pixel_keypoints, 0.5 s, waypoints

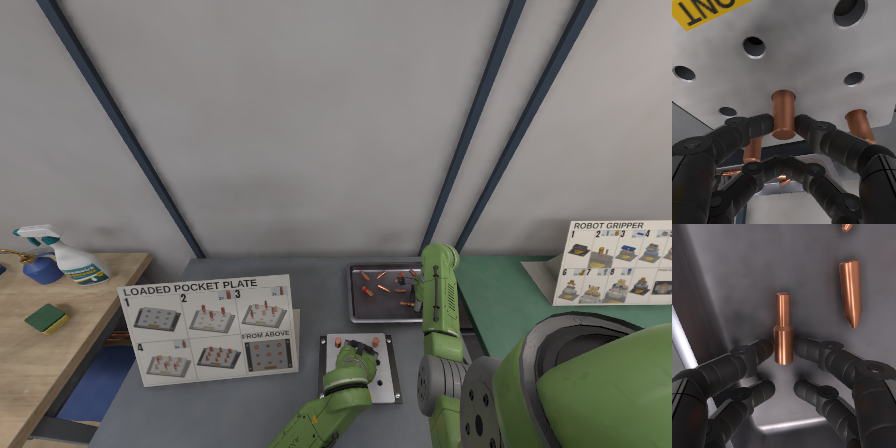R 281 276 818, 0 73 69, 16 -68 72, 14, tips 18 -15 147, 18 15 147, -18 15 147, -18 -15 147. L 67 359 666, 19 24 95, -93 -27 25, 12, tips 19 13 146, 18 -14 146, -18 -5 145, -18 5 145. Base. Camera 780, 0 -73 -68

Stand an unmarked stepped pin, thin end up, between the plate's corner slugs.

R590591502581625506580615497t500502500i500499500m500491500r500509500 L518713503520689501526694505t500481491i500528486m500526485r500475485 B500500500
